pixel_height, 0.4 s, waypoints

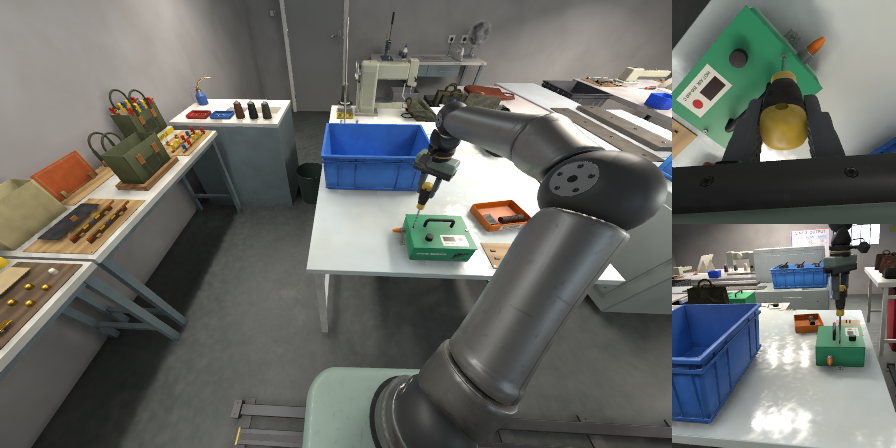R 288 444 569, 0 100 0, -76 0 65, 31. Base. Camera 702, 0 72 69, 100 0 0

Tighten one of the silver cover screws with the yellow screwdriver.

R425192254500556501491 B500500500
